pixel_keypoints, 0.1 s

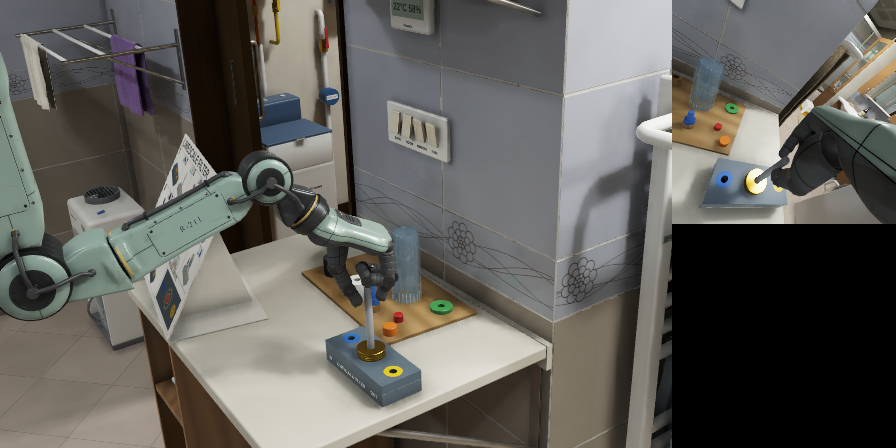R 51 110 1261, 15 91 40, 98 -20 8, 9, tips 19 36 149, 21 76 151, 8 53 87, -13 49 79. Base. Camera 753, -7 -92 -39

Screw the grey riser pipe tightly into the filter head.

R520501498524606499538598502t500500500i500500500m500500502r500500500 B500500500
